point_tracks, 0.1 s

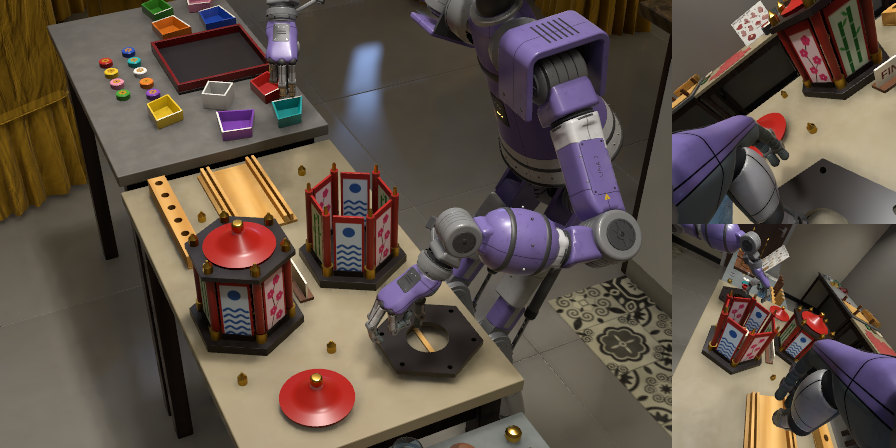R -98 -290 2087, 2 79 61, -5 61 -79, 9, tips 13 37 124, 21 62 126, 4 59 126, -10 40 66. L 111 188 1775, 2 79 61, 92 -26 31, 65, tips 15 -7 124, 24 -87 126, 7 -87 125, -10 -40 66. Base. Camera 1270, -2 -79 -61
0: (286.0, 35.0, 2.013)
1: (289.5, 83.0, 2.098)
2: (288.4, 89.8, 2.075)
3: (0.013, 0.037, 0.124)
4: (0.021, 0.062, 0.126)
5: (0.004, 0.059, 0.126)
6: (-0.010, 0.040, 0.066)
10: (397.9, 276.8, 1.701)
11: (417.6, 320.3, 1.788)
12: (375.5, 334.1, 1.762)
13: (0.015, -0.007, 0.124)
14: (0.024, -0.087, 0.126)
15: (0.007, -0.087, 0.125)
16: (-0.010, -0.040, 0.066)
base: (0.000, 0.000, 0.000)

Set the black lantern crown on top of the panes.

0: (284.5, 31.9, 2.019)
1: (287.1, 79.8, 2.104)
2: (287.3, 86.6, 2.082)
3: (0.013, 0.036, 0.124)
5: (0.004, 0.059, 0.125)
10: (397.8, 276.9, 1.701)
11: (417.5, 320.4, 1.787)
12: (375.5, 334.2, 1.762)
14: (0.023, -0.087, 0.126)
15: (0.007, -0.086, 0.125)
